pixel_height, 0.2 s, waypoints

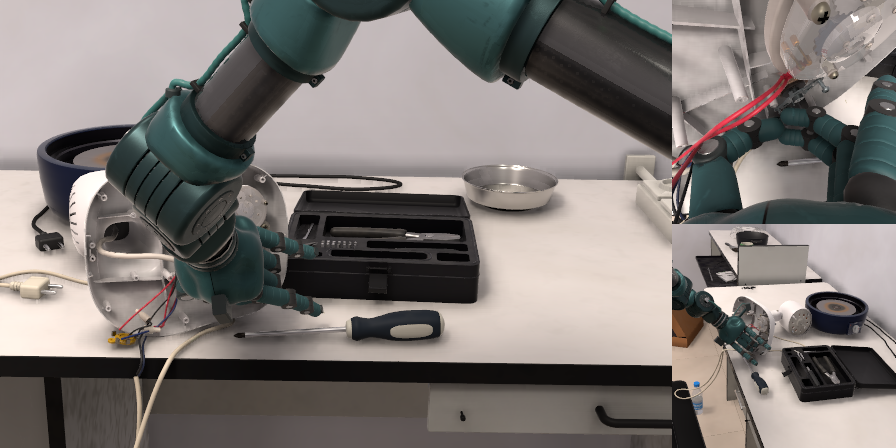R -102 468 1108, 12 66 74, 98 -19 0, 0, tips 0 -10 128, 35 86 142, 12 5 131, -12 2 130, -35 83 143. Camera 510, 1 33 94, 100 -2 0

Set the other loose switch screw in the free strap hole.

R237290043500501499500t500503499i500505496m500497499r500499499l500500500
